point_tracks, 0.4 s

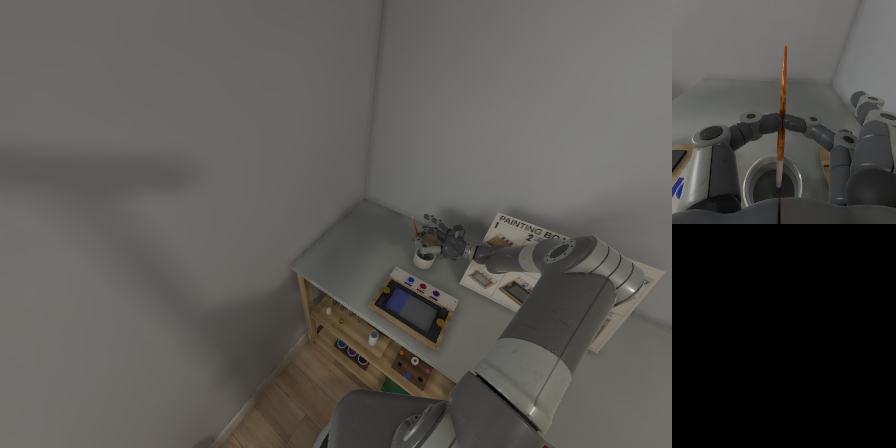R 332 46 960, -78 -27 56, 61 -54 58, 1, tips 0 -15 159, 30 95 176, 0 9 161, -30 95 176. Base. Camera 809, 0 -73 -68
0: (449.0, 243.9, 0.893)
1: (416.6, 235.9, 0.954)
2: (418.7, 232.9, 0.966)
3: (0.000, -0.015, 0.159)
4: (0.030, 0.095, 0.176)
5: (0.000, 0.009, 0.161)
6: (-0.030, 0.095, 0.176)
base: (0.000, 0.000, 0.000)

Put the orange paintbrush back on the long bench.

0: (447.0, 245.3, 0.888)
1: (414.5, 237.0, 0.950)
2: (416.6, 234.1, 0.961)
3: (0.000, -0.009, 0.155)
5: (0.000, 0.000, 0.155)
base: (0.000, 0.000, 0.001)
